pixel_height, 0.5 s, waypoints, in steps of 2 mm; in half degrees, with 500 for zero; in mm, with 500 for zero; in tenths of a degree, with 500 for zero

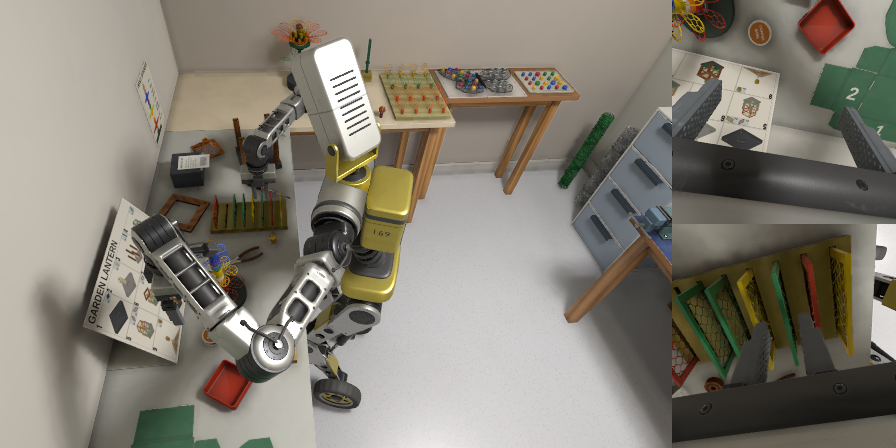R -208 1019 1003, 0 100 0, 99 0 12, 28. L -294 786 459, 0 100 0, 13 0 -99, 110. Base. Camera 1925, 4 76 65, 100 -5 0

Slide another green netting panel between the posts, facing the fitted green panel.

R261200438 L181294570 B500500500
